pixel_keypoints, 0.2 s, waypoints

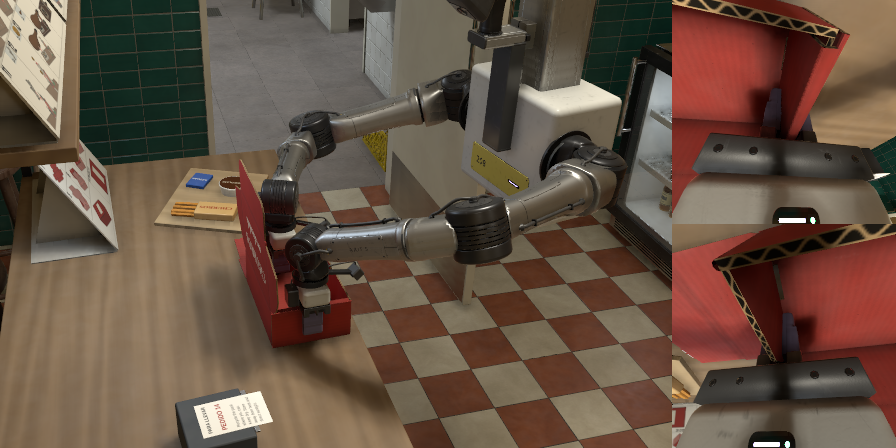R -123 92 1783, -3 86 51, 30 49 -82, 3. L -49 198 1579, 0 89 45, 30 43 -85, 11. Base. Camera 1022, 2 -86 -51

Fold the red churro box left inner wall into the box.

R444494502444560501445566504 L473570503476654504474646498 B500500500
